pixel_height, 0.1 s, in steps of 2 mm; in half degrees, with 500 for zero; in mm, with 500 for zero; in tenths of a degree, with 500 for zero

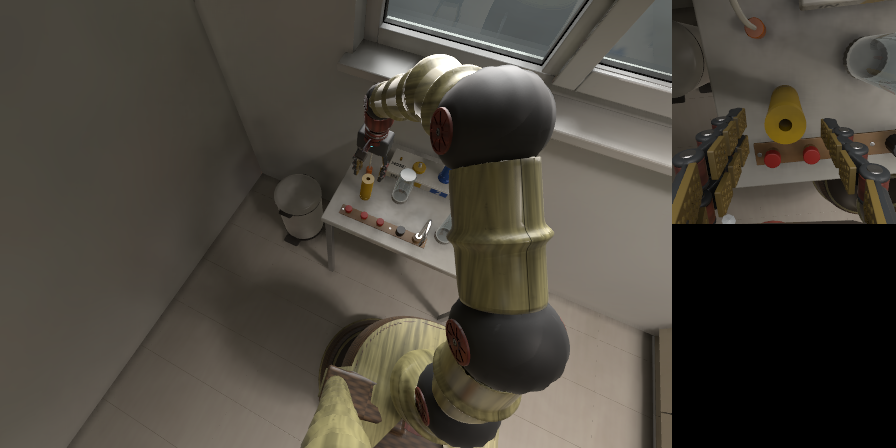R 110 746 541, 0 100 0, 87 0 -48, 66. Base. Camera 1612, 0 90 43, 100 0 0

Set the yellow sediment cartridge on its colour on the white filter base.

R367176419500500500500 B500500500
